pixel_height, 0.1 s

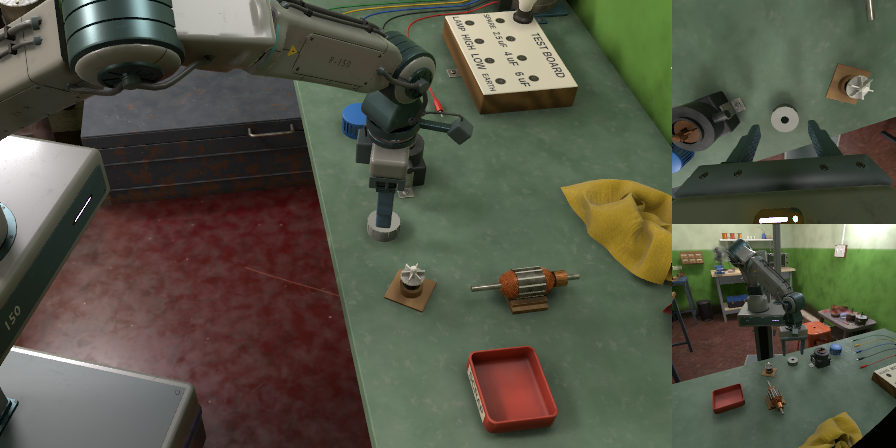R 85 747 755, 0 100 1, -13 1 -99, 68. Camera 809, 1 73 69, 100 -2 0

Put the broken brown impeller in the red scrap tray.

R391161110500509500478
